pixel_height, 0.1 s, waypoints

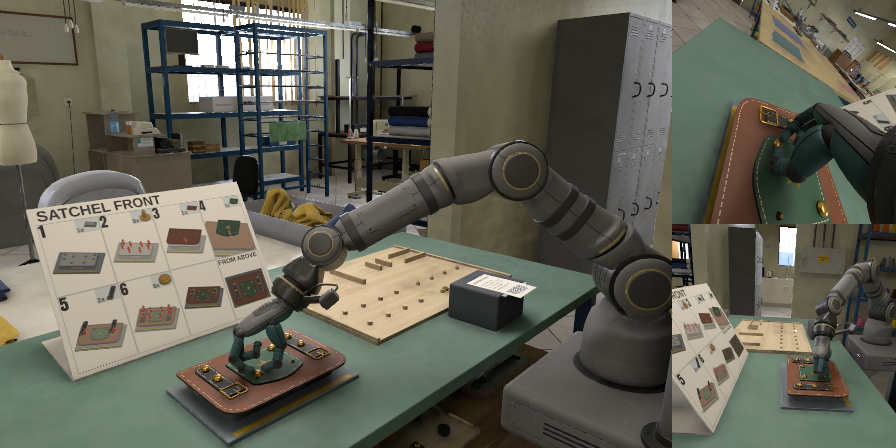R -124 405 700, -3 98 -18, -97 -7 -24, 4, tips 15 26 91, 16 48 92, 6 37 57. Base. Camera 450, 0 24 97, 100 1 0

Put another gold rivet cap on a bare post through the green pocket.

R255375043500499500497t500503500i500497499m500500500 B500499500
